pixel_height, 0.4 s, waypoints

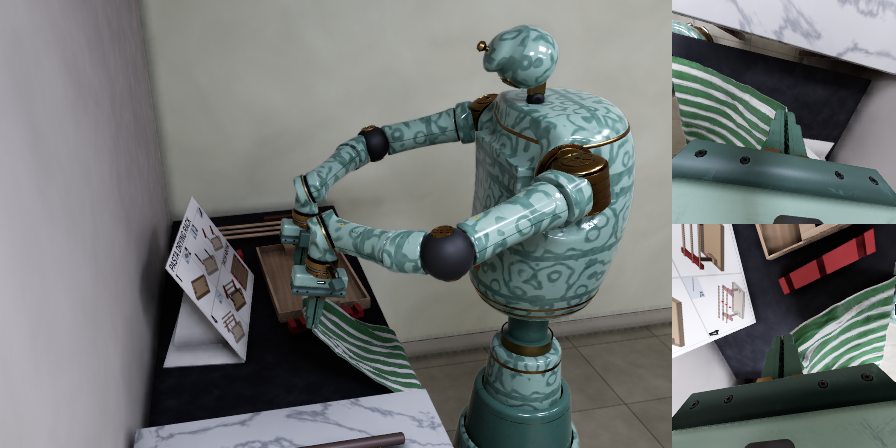R -116 767 1447, -18 98 -3, 97 18 17, 3. L -76 765 1198, -19 98 -4, -97 -19 -16, 3. Base. Camera 1002, -1 41 91, 100 3 0

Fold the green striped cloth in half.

R278273224497500509502 L288327227499500509498 B500500500
